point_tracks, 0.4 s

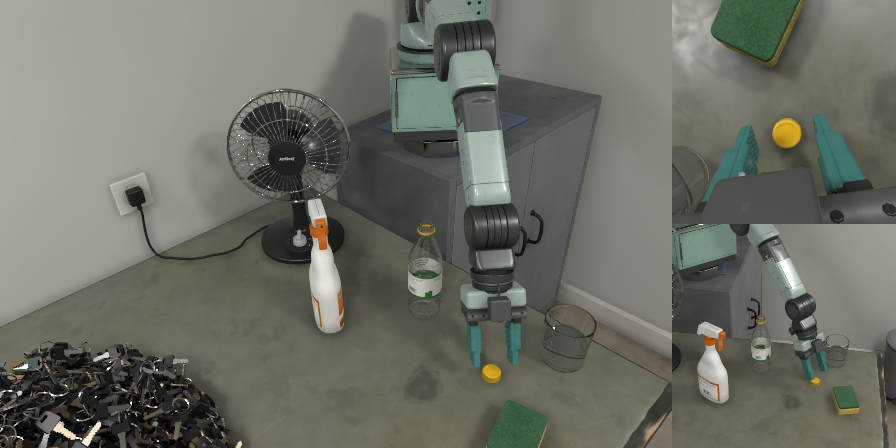R 266 223 837, 8 98 17, -100 7 3, 52. Camera 716, -8 -83 -55
0: (491.3, 286.8, 0.817)
1: (514.4, 354.0, 0.836)
2: (471.5, 356.6, 0.838)

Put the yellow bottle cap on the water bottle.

0: (489.6, 300.5, 0.834)
1: (500.5, 366.8, 0.854)
2: (481.9, 367.9, 0.855)
